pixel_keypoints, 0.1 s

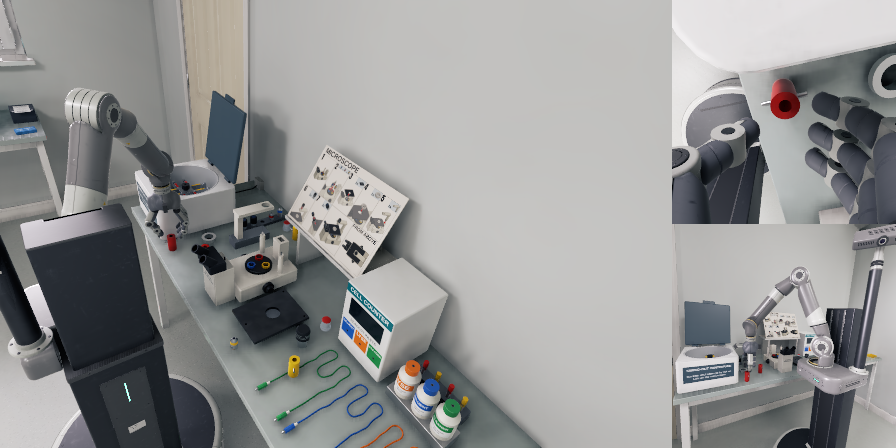R -639 24 1548, -8 82 57, 92 -16 36, 45, tips 0 -35 176, 30 33 178, 0 33 178, -30 34 178. Base. Camera 1844, 12 -82 -56

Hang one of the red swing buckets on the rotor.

R329470501323512500344507503t500500500i500500500m500500500r500500500 B500500500
